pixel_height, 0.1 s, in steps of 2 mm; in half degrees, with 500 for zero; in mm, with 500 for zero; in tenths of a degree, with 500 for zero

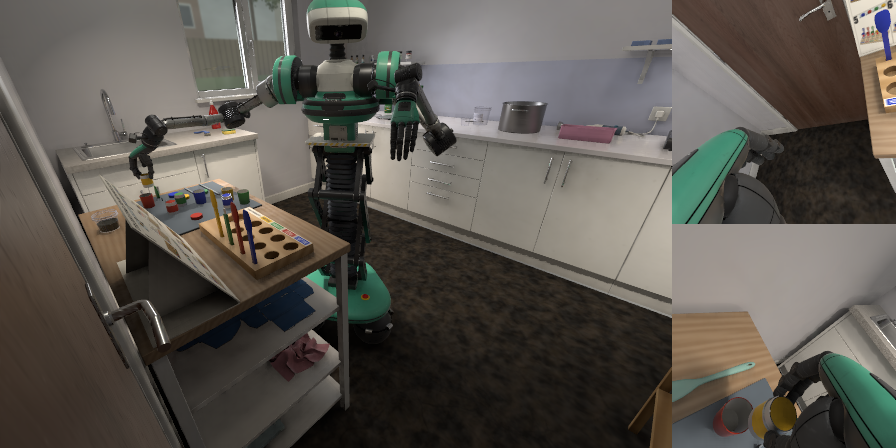R -782 362 1167, -2 100 0, -98 -2 21, 33, tips 15 22 124, 24 70 125, 6 70 125, -10 42 57, -22 41 51. L 171 219 880, 0 100 0, 23 0 97, 96, tips 15 12 123, 21 -106 124, 4 -106 125, -13 -107 122, -28 -104 102. Base. Camera 1347, -1 46 89, 100 3 0

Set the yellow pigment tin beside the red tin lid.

R149176495500484499485t501519495i499490498m499491497r500501499l500500499 L396150564 B500500500
